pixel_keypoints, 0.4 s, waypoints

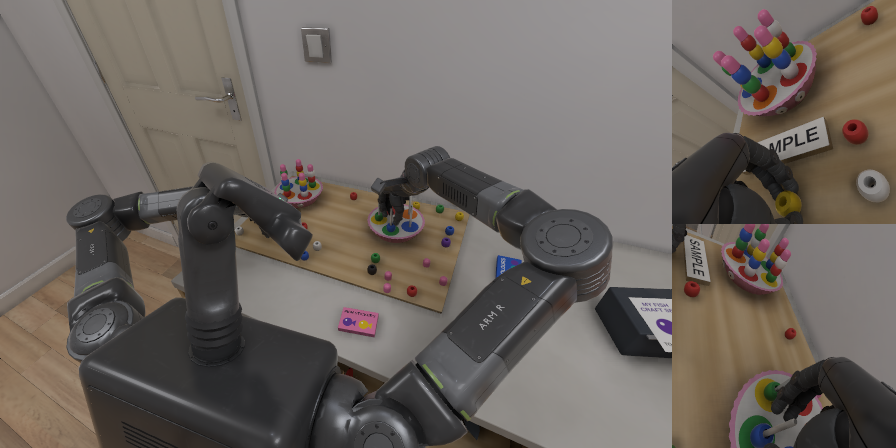R 144 -20 870, 7 77 64, -37 -57 73, 26, tips 15 26 124, 24 67 125, 6 67 125, -10 41 60, -21 40 53. L -193 19 963, 7 77 64, -9 64 -76, 15, tips 16 -33 124, 24 -62 125, 6 -64 125, -10 -40 62, -21 -39 57. Base. Camera 1403, -7 -77 -64

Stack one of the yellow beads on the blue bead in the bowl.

R567406399569482403559464414t500498500i500501500m500503500r500500503l501498504 L442435454450493463452486453t500495499i499504499m500503499r500500497l500499496 B500500500
